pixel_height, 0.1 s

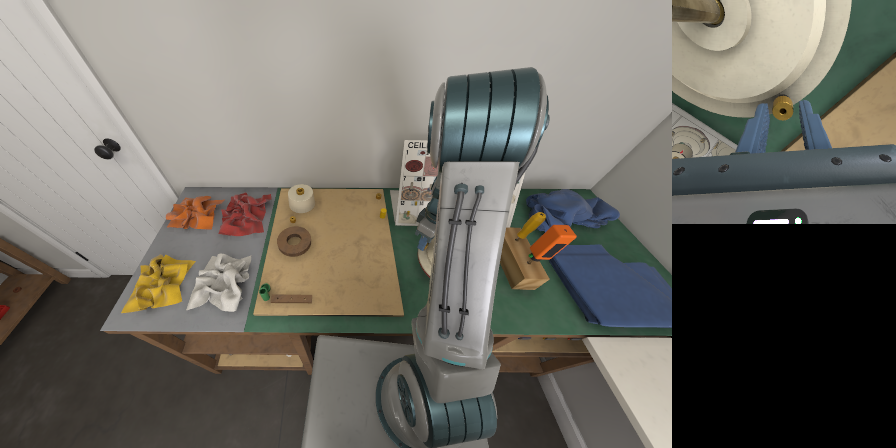R 276 625 446, 0 100 0, -69 0 -72, 31. Base. Camera 716, 0 77 64, 100 0 0

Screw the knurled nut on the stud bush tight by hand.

R424241092500455500495 B500500500
